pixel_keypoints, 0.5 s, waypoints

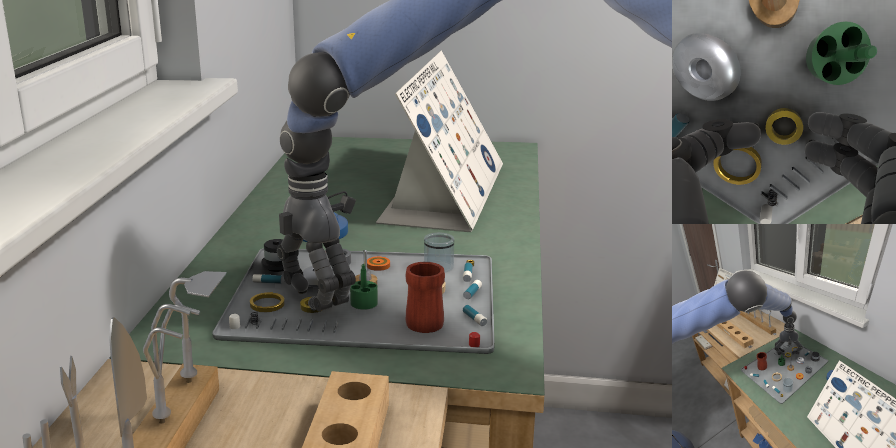R -37 117 1391, 3 93 37, 55 29 -78, 43, tips 0 -34 159, 15 32 160, -15 32 160. Base. Camera 647, -3 -93 -37

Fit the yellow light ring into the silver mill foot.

R473514503466608502485628505t500505500i500496500m500496500 B500500500
